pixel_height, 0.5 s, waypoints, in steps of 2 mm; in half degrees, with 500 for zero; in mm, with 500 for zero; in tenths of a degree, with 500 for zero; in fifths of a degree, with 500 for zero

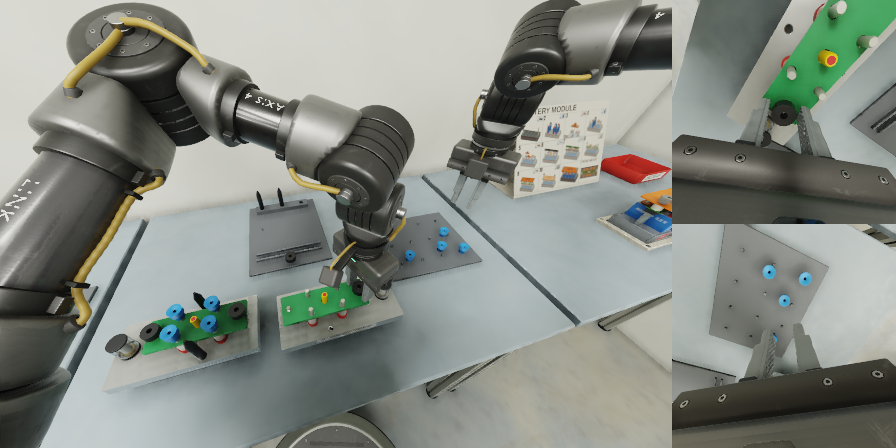R 290 308 411, 0 100 0, 77 0 -64, 24. L 46 391 237, 0 100 0, -61 0 79, 34. Base. Head 1 43. Camera 1352, 0 68 73, 100 0 0

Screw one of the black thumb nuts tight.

R462199522500499500500 L358286480500523500466 B500500499 E499500
